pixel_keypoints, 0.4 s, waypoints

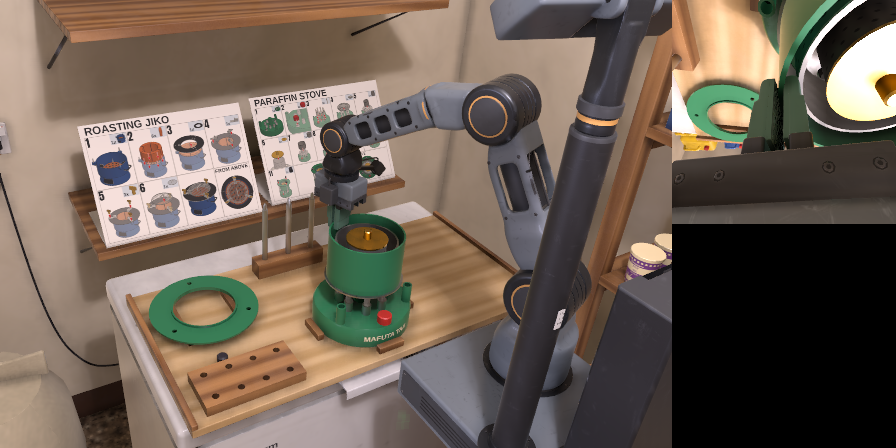R 5 -8 1358, -6 86 51, 77 36 -52, 5. Base. Camera 925, 5 -86 -52

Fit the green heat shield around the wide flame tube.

R505415500495487503508498497 B500500500
